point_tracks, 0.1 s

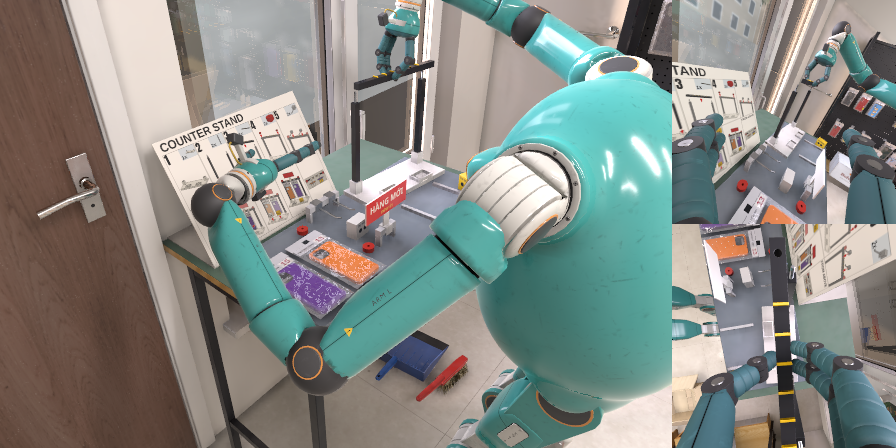R 138 -373 1252, -20 90 39, -67 -42 62, 10, tips 0 -14 145, 12 13 146, -12 13 147. L -107 -139 1000, 38 -47 80, 88 -10 -47, 126, tips 0 75 145, 12 -74 147, -12 -74 147. Base. Camera 713, -3 -83 -55
0: (403.1, 20.7, 1.205)
1: (395.3, 73.4, 1.243)
2: (386.4, 70.6, 1.262)
3: (0.000, -0.014, 0.145)
4: (0.012, 0.013, 0.146)
5: (-0.012, 0.013, 0.147)
10: (249.5, 176.2, 0.903)
11: (312.3, 145.9, 0.965)
12: (251.0, 158.3, 1.034)
13: (0.000, 0.075, 0.145)
14: (0.012, -0.074, 0.147)
15: (-0.012, -0.074, 0.147)
base: (0.000, 0.000, 0.000)

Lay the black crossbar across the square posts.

0: (401.5, 20.9, 1.208)
1: (392.2, 73.0, 1.250)
2: (386.3, 71.1, 1.262)
3: (0.000, 0.011, 0.131)
4: (0.012, -0.006, 0.137)
5: (-0.012, -0.008, 0.137)
10: (249.5, 176.3, 0.903)
11: (312.3, 145.9, 0.965)
12: (251.0, 158.4, 1.034)
